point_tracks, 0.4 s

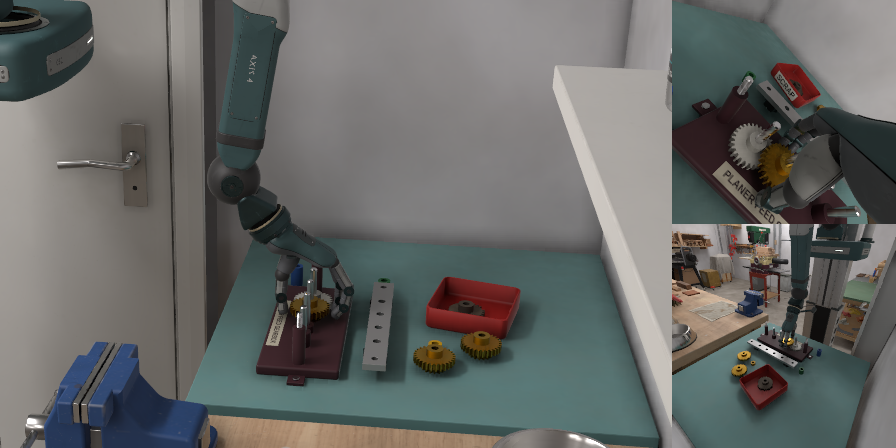R -38 123 1687, -3 93 37, 100 2 3, 64, tips 15 6 125, 21 85 126, 4 85 126. Camera 775, 3 -93 -37
0: (311.3, 231.1, 1.643)
1: (281.7, 304.4, 1.686)
2: (337.3, 305.5, 1.688)
3: (0.015, 0.006, 0.125)
4: (0.021, 0.085, 0.126)
5: (0.004, 0.085, 0.126)

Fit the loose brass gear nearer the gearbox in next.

0: (311.5, 228.6, 1.642)
1: (280.8, 302.0, 1.685)
2: (338.5, 303.2, 1.687)
4: (0.021, 0.089, 0.126)
5: (0.004, 0.088, 0.126)
